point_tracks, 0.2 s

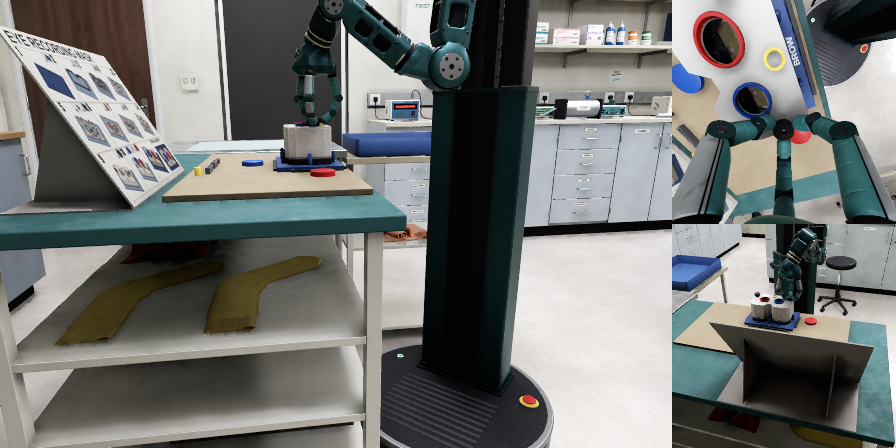R -45 -238 1005, 2 97 25, 72 16 -67, 23, tips 0 -21 151, 17 10 151, -17 10 152. Base. Camera 1014, -1 -97 -26
0: (313.5, 60.5, 0.975)
1: (308.5, 117.0, 1.020)
2: (321.8, 117.1, 0.991)
3: (0.000, -0.021, 0.151)
4: (0.017, 0.010, 0.151)
5: (-0.017, 0.010, 0.152)
base: (0.000, 0.000, 0.000)

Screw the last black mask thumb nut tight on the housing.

0: (313.8, 60.1, 0.975)
1: (306.4, 116.7, 1.013)
2: (323.8, 116.7, 0.998)
3: (0.000, -0.019, 0.151)
4: (0.016, 0.008, 0.151)
5: (-0.014, 0.008, 0.150)
